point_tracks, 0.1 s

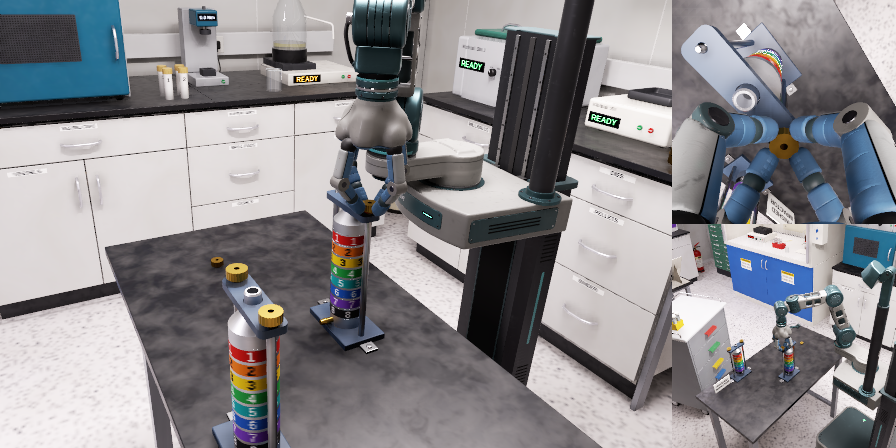R 52 -34 838, -3 91 42, 58 35 -73, 22, tips 0 -20 155, 20 0 155, 0 20 155, -21 0 155. Base. Camera 573, 4 -91 -42
0: (373.6, 123.4, 0.788)
1: (360.5, 196.5, 0.853)
2: (377.6, 205.3, 0.823)
3: (0.000, -0.020, 0.155)
4: (0.020, 0.000, 0.155)
5: (0.000, 0.020, 0.155)
6: (-0.021, 0.000, 0.155)
base: (0.000, 0.000, 0.000)

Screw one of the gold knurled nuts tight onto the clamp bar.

0: (373.6, 123.4, 0.789)
1: (360.7, 199.1, 0.844)
2: (376.7, 202.5, 0.833)
3: (0.000, -0.017, 0.153)
4: (0.015, 0.000, 0.152)
5: (0.000, 0.014, 0.152)
6: (-0.016, 0.000, 0.153)
